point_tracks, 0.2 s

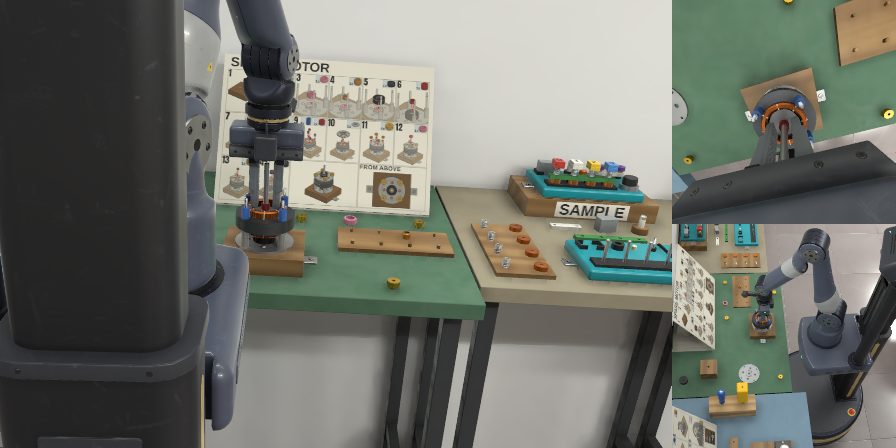R -111 -39 1078, -7 92 39, 100 6 4, 22. Base. Camera 491, 7 -92 -38
0: (267.0, 124.1, 1.032)
1: (251.2, 197.4, 1.077)
2: (278.1, 199.0, 1.079)
base: (0.000, 0.000, 0.000)

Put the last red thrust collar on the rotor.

0: (267.3, 123.9, 1.032)
1: (249.7, 197.1, 1.077)
2: (279.9, 198.9, 1.079)
